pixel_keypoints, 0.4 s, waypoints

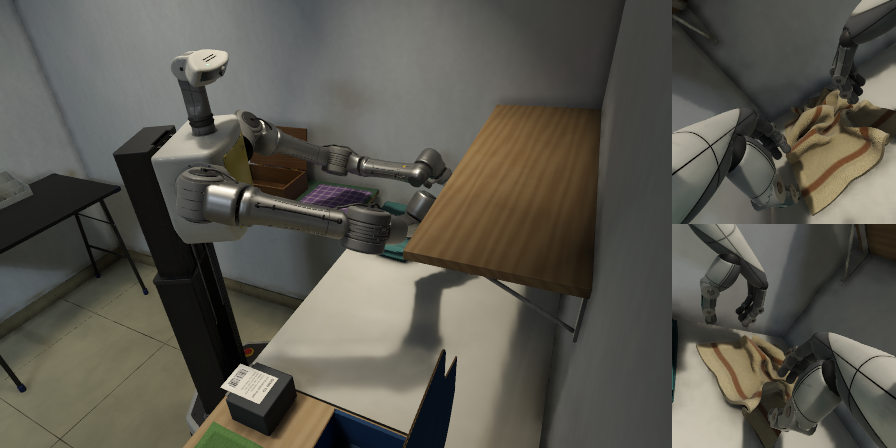R 418 48 1395, 35 77 54, 90 -43 3, 45, tips 14 21 134, 24 82 135, 7 81 135, -12 81 131. L 462 -36 1527, 26 85 45, -91 6 42, 45, tips 14 -20 134, 25 -81 136, 7 -81 135, -11 -82 131. Base. Camera 904, -10 -85 -52

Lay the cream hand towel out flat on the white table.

R642500499633551496649544500t500500500i500500500m500500500 L635459507623500514644506507t500500500i500500500m500500500 B500500500
